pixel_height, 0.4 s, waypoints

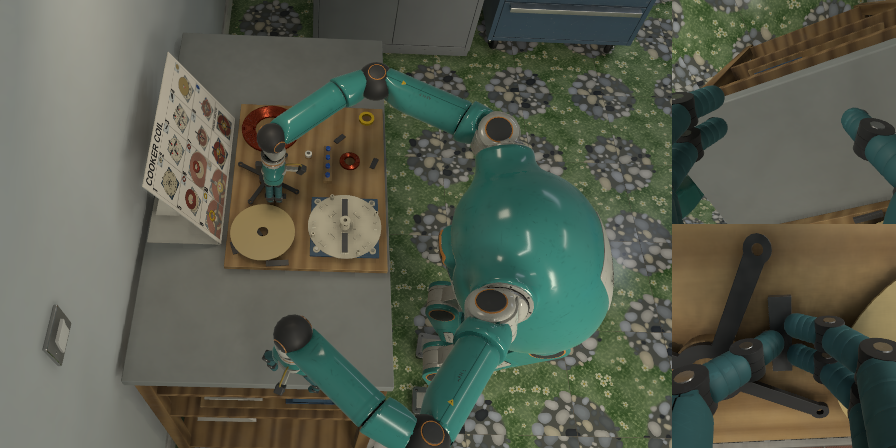R -98 1519 994, 0 100 -1, -1 -1 -100, 1, tips 0 -9 144, 12 8 145, -12 9 147. L -29 1401 455, 0 100 0, -92 0 39, 77, tips 0 48 146, 12 -46 147, -12 -46 147. Base. Camera 1552, 4 86 51, 100 -4 0

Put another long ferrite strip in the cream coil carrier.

R275190041500500500499t500502500i500498500m500497499 L293374151500500500501t500500500i500500500m500500500 B500500500
